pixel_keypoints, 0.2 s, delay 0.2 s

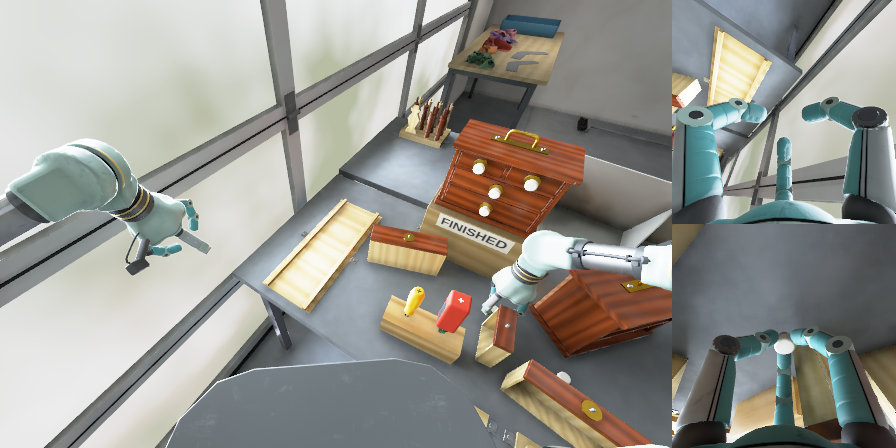R 425 227 729, -7 73 68, -13 66 -74, 17, tips 0 -15 145, 14 9 145, -15 9 145. L -301 37 570, 12 43 89, -85 51 -13, 43, tips 0 30 132, 26 -14 132, -25 -15 132. Base. Head -4 47. Camera 1510, 0 -68 -73

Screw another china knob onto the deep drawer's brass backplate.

R669538449645573461646594452t500526483i467481472m534480472 L316487500344535501370515499t500500500i500500500m500500500 B500500500 E500500
